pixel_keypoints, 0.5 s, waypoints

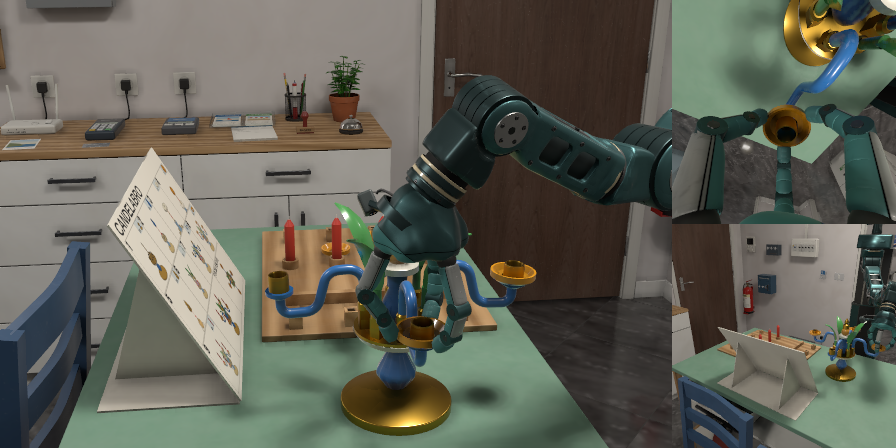R 91 113 839, 2 94 35, 100 -5 8, 50, tips 0 -30 152, 31 18 152, -29 17 152. Base. Camera 571, -1 -95 -32

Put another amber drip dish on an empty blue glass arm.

R583499500546656500617649500t500491500i507504500m494504500 B500500500
